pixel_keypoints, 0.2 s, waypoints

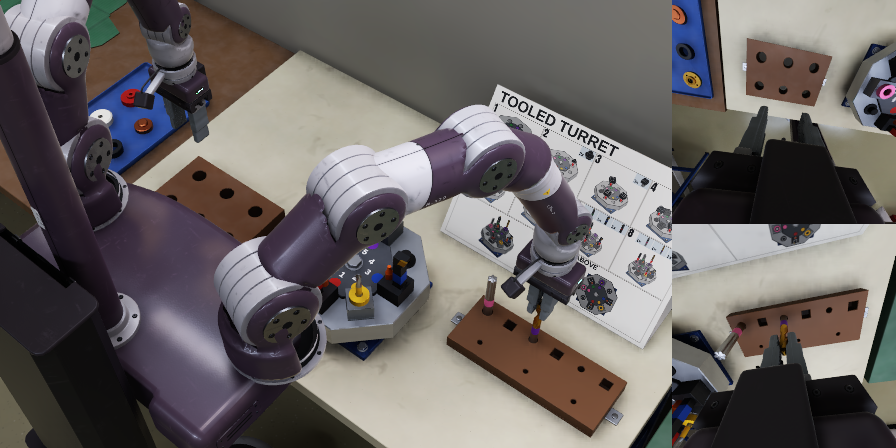R 329 133 1475, 3 64 77, 77 48 -43, 12. L -252 -169 1578, 4 63 77, 77 47 -43, 45. Base. Camera 1362, -4 -63 -77

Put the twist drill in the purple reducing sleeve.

R714552499698615497709625501 L342274500 B500500500
